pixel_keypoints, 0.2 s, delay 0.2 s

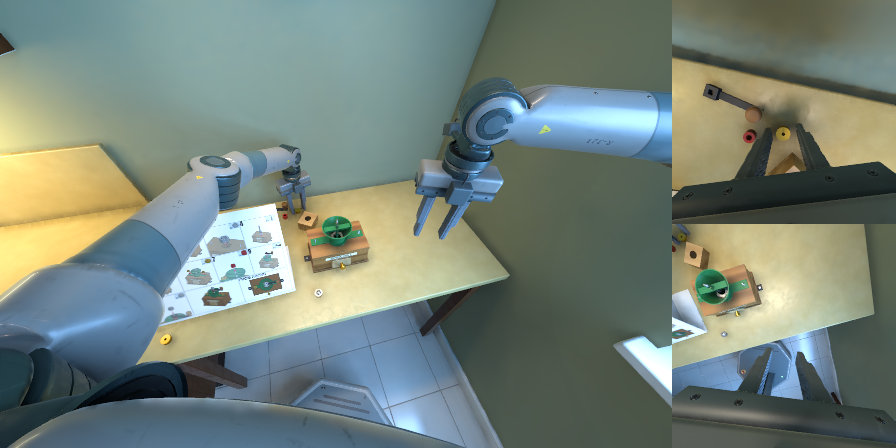R 212 15 506, 0 66 76, 98 13 -11, 44. L -166 -67 978, 0 66 75, 83 -42 37, 44. Base. Camera 711, 0 -66 -75

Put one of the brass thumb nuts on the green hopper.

R613447500 L458444499464474491459477507 B500500500
